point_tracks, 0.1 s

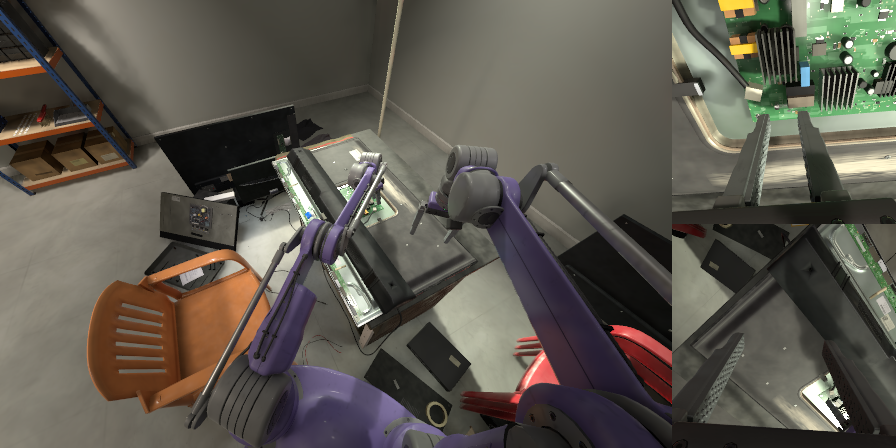R 258 29 638, 0 60 80, -95 -25 19, 80. L 184 -111 1053, 23 49 84, -45 -71 54, 27. Camera 846, 0 -60 -80
0: (445.4, 204.4, 0.542)
1: (447.8, 238.2, 0.629)
2: (410.5, 228.7, 0.647)
10: (373.0, 181.6, 0.952)
11: (372.7, 195.2, 1.066)
12: (378.3, 202.0, 1.040)

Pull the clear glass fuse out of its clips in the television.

0: (445.4, 204.3, 0.542)
1: (447.8, 238.2, 0.628)
2: (410.5, 228.7, 0.647)
10: (373.3, 183.5, 0.963)
11: (372.9, 196.7, 1.076)
12: (378.5, 203.5, 1.051)
